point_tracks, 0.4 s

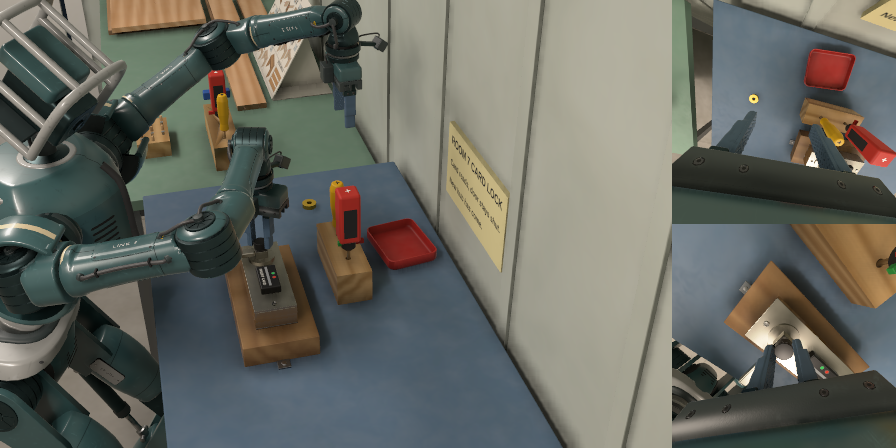R -146 30 1698, 2 83 55, 94 17 -30, 25. L 17 -229 1820, 2 83 55, 26 53 -81, 74. Base. Camera 1932, -2 -83 -55
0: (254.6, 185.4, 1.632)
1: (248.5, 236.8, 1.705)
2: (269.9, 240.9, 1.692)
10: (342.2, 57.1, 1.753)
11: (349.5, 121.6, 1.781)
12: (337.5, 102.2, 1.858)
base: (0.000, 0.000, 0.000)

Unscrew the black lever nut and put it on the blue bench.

0: (254.4, 183.1, 1.629)
1: (245.9, 234.2, 1.704)
2: (272.1, 239.2, 1.687)
10: (341.9, 57.0, 1.753)
11: (349.3, 121.5, 1.781)
12: (337.2, 102.1, 1.857)
